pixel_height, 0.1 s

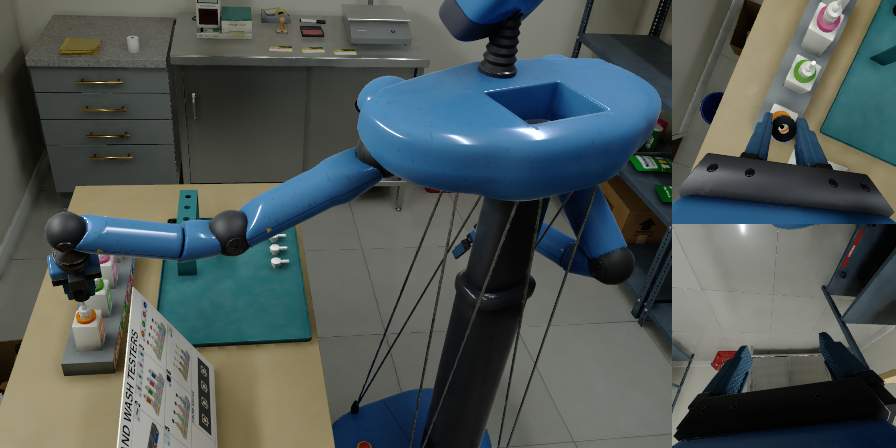R 479 1142 1510, -22 85 47, -90 0 -43, 94. L -487 964 1053, -13 94 32, 92 0 38, 33. Base. Camera 1160, 4 58 81, 100 -7 0

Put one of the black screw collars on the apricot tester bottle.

R470248018 L080291192501500499467 B500500500
